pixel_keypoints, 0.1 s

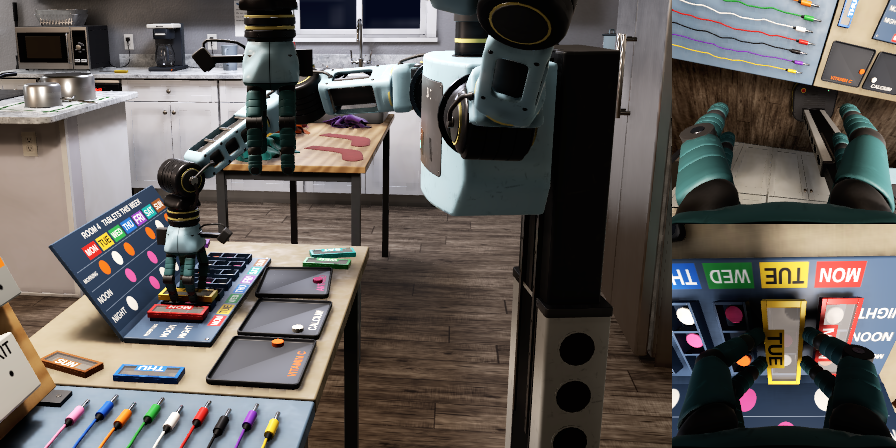R -284 127 1535, 1 96 26, -14 26 -95, 35, tips 19 -26 130, 19 26 131, -19 26 131, -19 -26 131. L -76 -87 974, 1 96 27, -4 -26 96, 112, tips 19 66 131, 19 -66 131, -19 -66 131, -19 66 131. Base. Camera 572, -1 -96 -26

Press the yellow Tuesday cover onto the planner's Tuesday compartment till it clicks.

R349509500356593495349604504t500513496i500479493m500479493r500521493 L434242500 B500500500
